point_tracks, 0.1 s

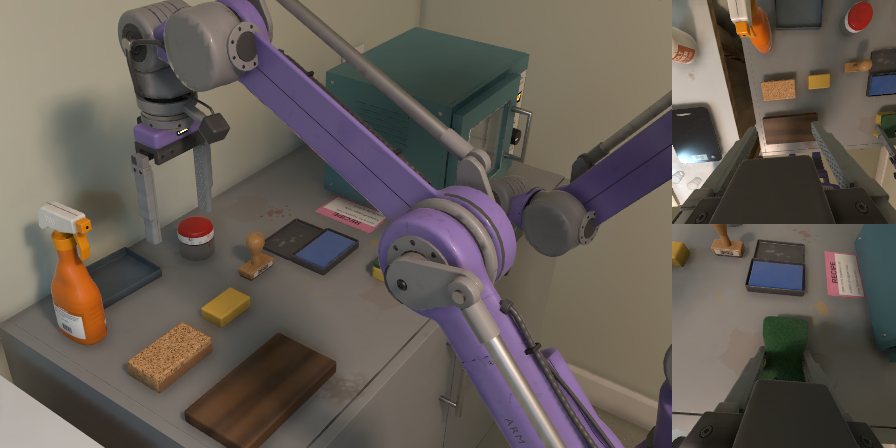R 124 78 1291, -51 47 72, 58 -43 69, 49. L -198 -8 972, -2 84 54, 58 -43 69, 80. Camera 782, 2 -84 -54
0: (452.4, 236.4, 1.205)
1: (397.6, 279.1, 1.267)
2: (418.7, 259.8, 1.315)
10: (169.9, 131.3, 0.907)
11: (206.4, 200.6, 1.006)
12: (149.7, 234.1, 0.937)

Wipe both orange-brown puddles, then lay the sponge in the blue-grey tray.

0: (454.3, 239.7, 1.198)
1: (399.7, 282.3, 1.261)
2: (420.4, 263.0, 1.308)
10: (170.0, 131.2, 0.907)
11: (206.4, 200.5, 1.006)
12: (149.7, 234.1, 0.937)
